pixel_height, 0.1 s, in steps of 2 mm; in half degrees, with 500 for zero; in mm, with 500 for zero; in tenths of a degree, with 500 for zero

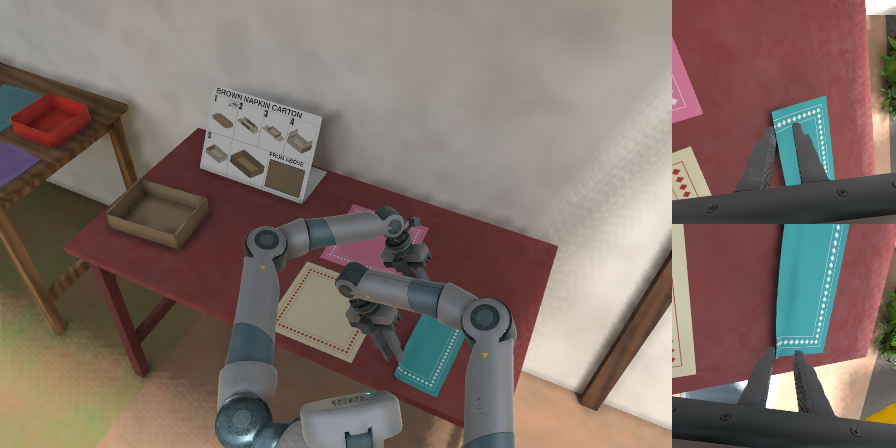R 174 1296 830, 43 87 -23, 76 -49 -43, 27. L 274 1296 1031, 45 86 -23, 75 -50 -43, 25. Base. Camera 2158, 1 70 71, 100 -2 0

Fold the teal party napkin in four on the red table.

R401354439508512507503 L421290437508513502502 B500500500
